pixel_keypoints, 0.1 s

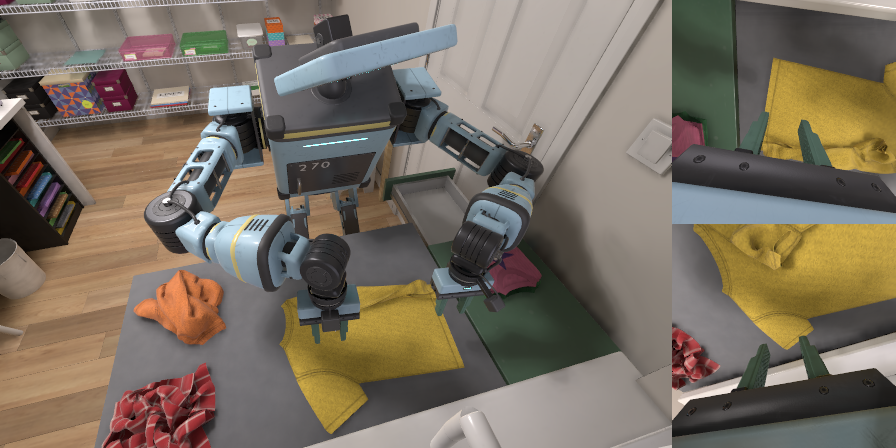R -12 227 637, 2 79 61, 99 -9 8, 42. L 263 194 716, 0 75 66, -99 8 -8, 42. Base. Camera 1553, 0 -69 -73

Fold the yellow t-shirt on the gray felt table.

R491606500 L626574500 B508500500
